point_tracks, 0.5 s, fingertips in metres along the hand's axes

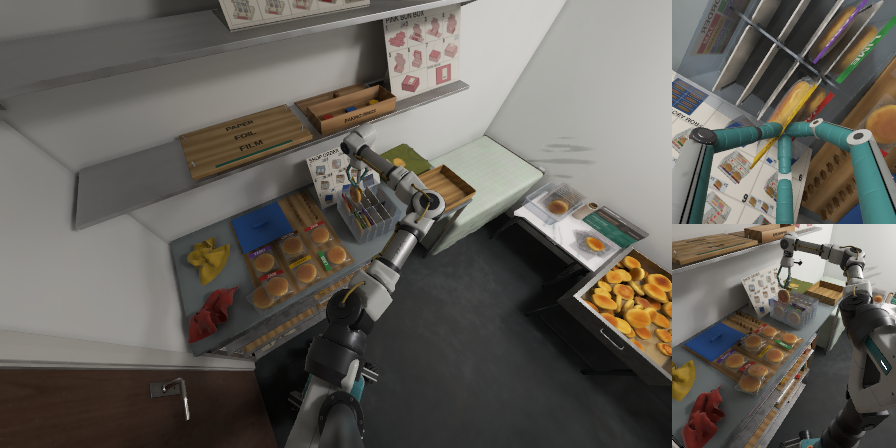R 97 -194 1105, -3 48 88, -85 44 -27, 3, tips 0 -8 200, 6 5 199, -6 5 199. Base. Head -68 56. Camera 1053, 0 -55 -84
0: (357.5, 166.6, 1.000)
1: (356.6, 182.8, 1.108)
2: (352.7, 184.6, 1.102)
3 thumb: (0.000, -0.008, 0.200)
4 index: (0.006, 0.005, 0.199)
5 middle: (-0.006, 0.005, 0.199)
base: (0.000, 0.000, 0.000)
head: (-1.190, 0.982)

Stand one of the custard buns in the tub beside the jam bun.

0: (355.9, 180.7, 1.075)
1: (355.0, 194.6, 1.183)
2: (351.8, 196.2, 1.177)
3 thumb: (0.000, -0.006, 0.199)
4 index: (0.006, 0.003, 0.199)
5 middle: (-0.005, 0.003, 0.198)
head: (-1.188, 0.982)
